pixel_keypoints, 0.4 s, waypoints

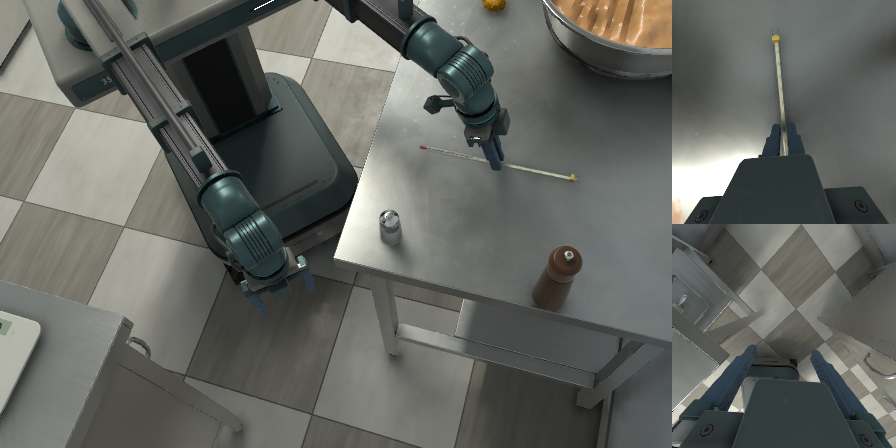R -86 126 1150, 12 43 89, -91 42 -7, 80. L 292 -116 1202, 39 48 79, -31 87 -38, 10. Camera 1093, -12 -43 -90

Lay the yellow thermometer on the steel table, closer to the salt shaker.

R434565491 L644339492658407493660391492
